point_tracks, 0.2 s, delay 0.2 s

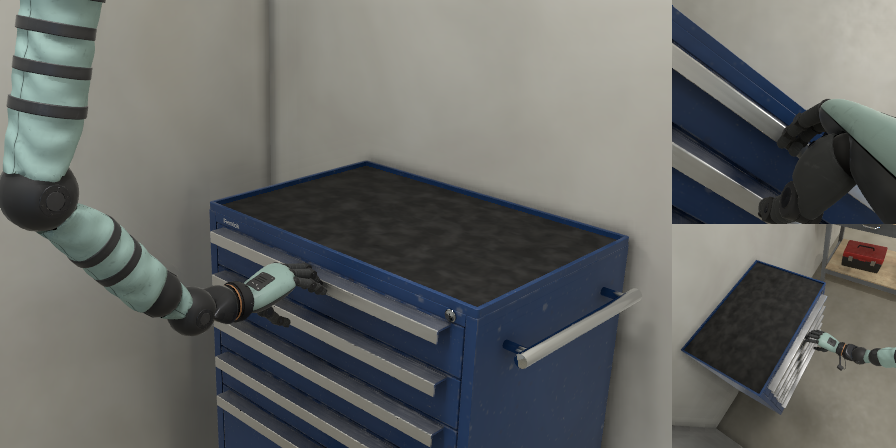R -71 137 1518, 50 49 71, 51 -83 22, 58, tips 15 10 125, 24 83 125, 5 83 125, -14 83 121, -36 83 110. Base. Camera 691, 1 -94 -35
0: (255.2, 270.4, 1.433)
1: (282.7, 320.8, 1.510)
2: (305.8, 282.8, 1.527)
3: (0.015, 0.010, 0.125)
4: (0.024, 0.083, 0.125)
5: (0.005, 0.083, 0.125)
6: (-0.014, 0.083, 0.121)
7: (-0.036, 0.083, 0.110)
base: (0.000, 0.000, 0.000)

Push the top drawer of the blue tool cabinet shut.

0: (251.6, 269.9, 1.428)
1: (277.6, 322.9, 1.504)
2: (303.7, 280.6, 1.523)
3: (0.015, 0.005, 0.125)
4: (0.024, 0.089, 0.125)
5: (0.005, 0.090, 0.126)
6: (-0.015, 0.089, 0.121)
7: (-0.037, 0.087, 0.110)
